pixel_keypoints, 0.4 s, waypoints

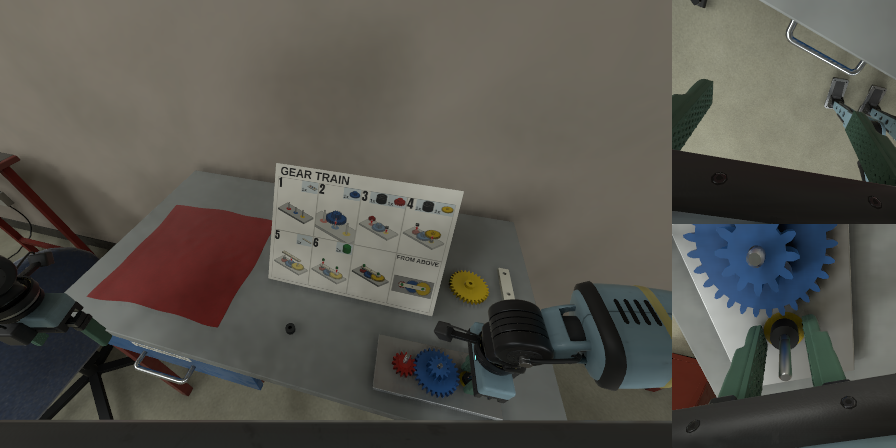R 261 301 547, 1 70 71, 21 -69 69, 31. L -493 212 521, 0 71 70, 100 0 0, 110. Base. Head 0 45. Camera 1429, 0 -71 -71

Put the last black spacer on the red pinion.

R664660386638725401634682407 L186620500 B500500500
